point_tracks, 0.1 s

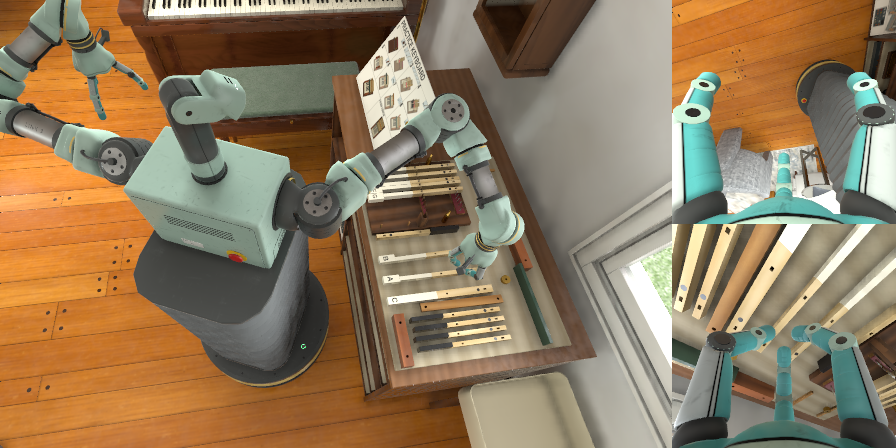R 366 116 1070, -5 47 88, -28 -85 44, 22, tips 0 -20 145, 16 9 145, -16 9 145. L -620 -364 1047, -5 47 88, 91 -34 24, 142, tips 0 82 147, 71 -41 147, -71 -41 147. Base. Camera 1082, 5 -47 -88
0: (480.3, 246.0, 0.964)
1: (466.9, 270.3, 1.060)
2: (460.7, 257.1, 1.079)
3: (0.000, -0.020, 0.145)
4: (0.016, 0.009, 0.145)
5: (-0.016, 0.009, 0.145)
10: (89.9, 55.0, 0.941)
11: (142.4, 84.9, 1.066)
12: (81.4, 100.2, 1.027)
13: (0.000, 0.082, 0.147)
14: (0.071, -0.041, 0.147)
15: (-0.071, -0.041, 0.147)
base: (0.000, 0.000, 0.000)

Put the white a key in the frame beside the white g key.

0: (471.6, 244.8, 0.983)
1: (458.7, 270.0, 1.078)
2: (453.8, 254.7, 1.100)
3: (0.000, -0.022, 0.147)
4: (0.019, 0.011, 0.147)
5: (-0.019, 0.011, 0.147)
10: (89.8, 55.0, 0.941)
11: (142.4, 84.9, 1.066)
12: (81.3, 100.1, 1.028)
